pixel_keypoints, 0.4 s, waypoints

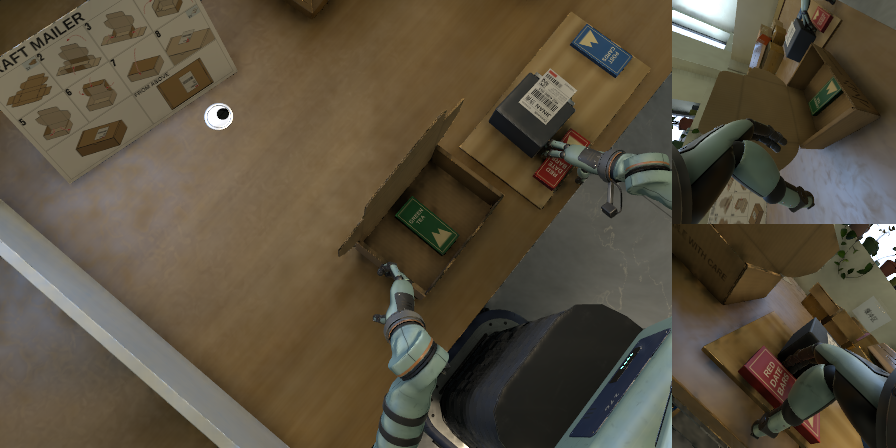R 463 -117 1459, -9 14 99, -77 -64 2, 74, tips 12 -4 105, 18 83 105, 4 82 105. L 81 126 1248, -42 7 91, -20 97 -16, 66, tips 12 -1 105, 18 -79 105, 3 -79 105. Base. Camera 1422, 0 -21 -98

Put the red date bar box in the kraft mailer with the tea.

R749392500736429500711396500t500514500i500486500m499492501 L580608500540643500550568500t500500500i500500500m500500500 B500500500
